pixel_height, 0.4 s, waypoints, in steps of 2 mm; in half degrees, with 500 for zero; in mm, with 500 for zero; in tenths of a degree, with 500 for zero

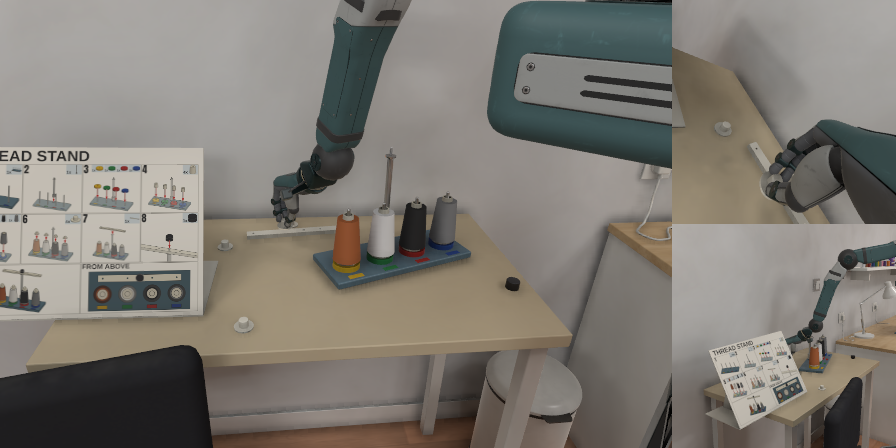R -98 448 935, -12 98 18, -55 -22 81, 8, tips 15 34 124, 24 56 125, 6 58 125. Base. Camera 1309, 1 44 90, 100 -3 0

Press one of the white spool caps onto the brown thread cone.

R315199463499497499492t501513496i499495498m500496498 B500500500
